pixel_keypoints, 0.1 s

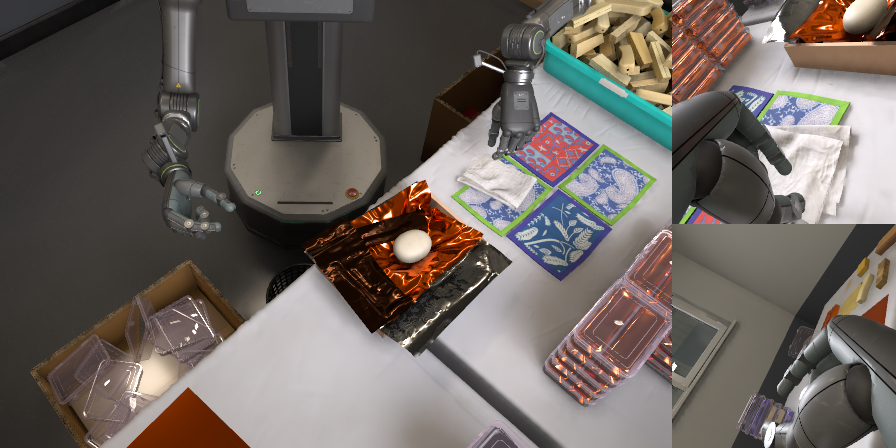R -217 -15 1075, 90 26 -35, -41 76 -51, 17, tips 18 31 148, 18 80 149, 7 52 89, -12 48 79, -26 46 71. L 375 -179 1360, -11 55 83, -10 -84 54, 10, tips 18 -35 148, 18 -75 149, 7 -52 89, -12 -48 79, -25 -46 71. Camera 1842, 2 -55 -84

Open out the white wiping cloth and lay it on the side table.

R333463500388478499380496501t500500500i500500500m500500500r500501500l500501499 L675342517654385516658403513t500500500i499499500m500500500r500500500l500500499
